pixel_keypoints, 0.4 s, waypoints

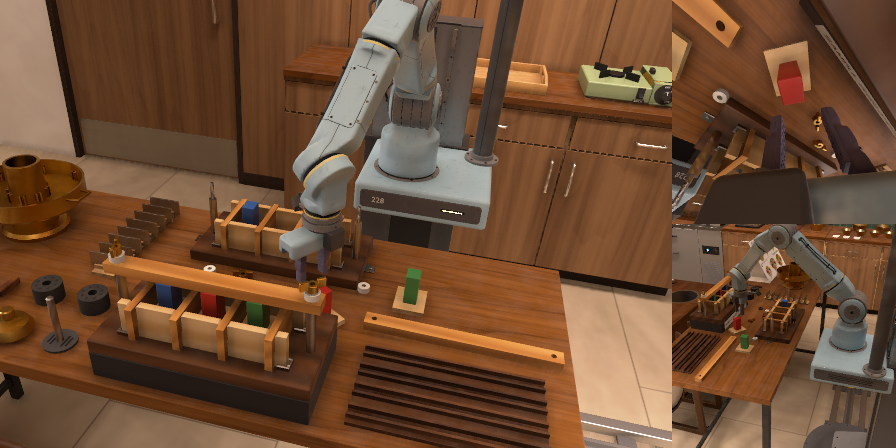R -28 76 1037, -5 85 52, -75 31 -58, 38. Base. Camera 704, 5 -86 -51

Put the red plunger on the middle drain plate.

R492486499500564499476581499 B500500500
